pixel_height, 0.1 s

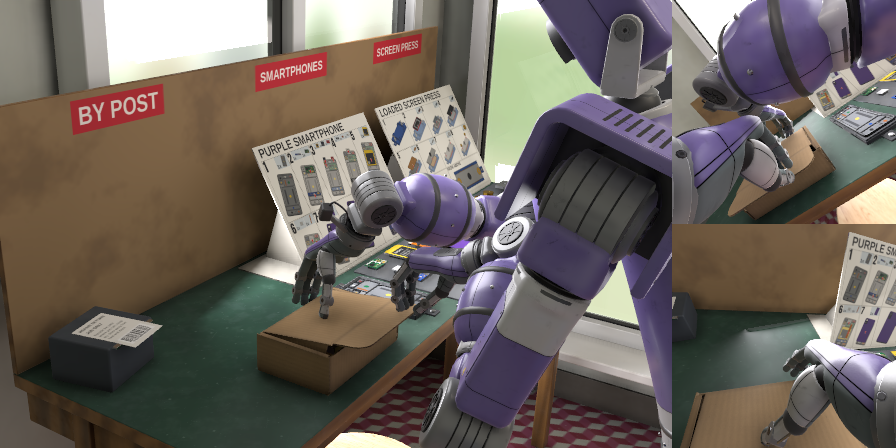R -29 583 1219, -21 93 -29, -44 17 88, 84, tips 15 -2 124, 21 97 125, 4 96 125, -12 98 122. L 136 552 1161, -33 92 21, 78 39 -50, 3, tips 15 -38 125, 21 -55 126, 4 -56 125, -13 -57 122. Base. Camera 662, 1 34 94, 100 -2 0

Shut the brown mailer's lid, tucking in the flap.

R311303077501502500501t501499501i500500500m500500500r500498500 L413305106500500500499t500500499i500500500m500500500r500499500 B500500500
